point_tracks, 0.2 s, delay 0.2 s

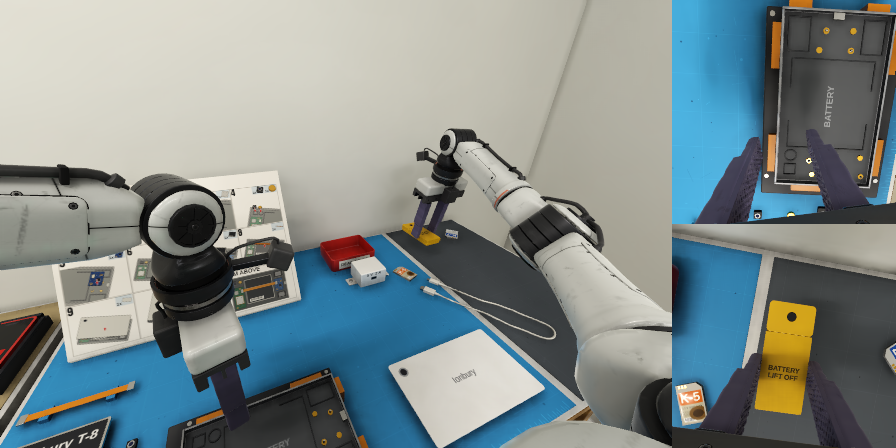R 253 20 754, -10 79 60, 91 -17 37, 47. L -135 222 340, 0 89 45, 55 38 -75, 47. Base. Camera 429, 0 -89 -45
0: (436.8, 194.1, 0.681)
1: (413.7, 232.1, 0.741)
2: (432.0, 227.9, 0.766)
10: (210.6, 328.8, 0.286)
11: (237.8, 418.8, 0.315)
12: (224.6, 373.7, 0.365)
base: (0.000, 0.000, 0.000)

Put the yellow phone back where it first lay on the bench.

0: (435.2, 204.1, 0.705)
1: (414.8, 239.5, 0.769)
2: (429.8, 235.8, 0.789)
10: (210.7, 329.0, 0.286)
11: (237.9, 419.0, 0.315)
12: (224.7, 373.8, 0.365)
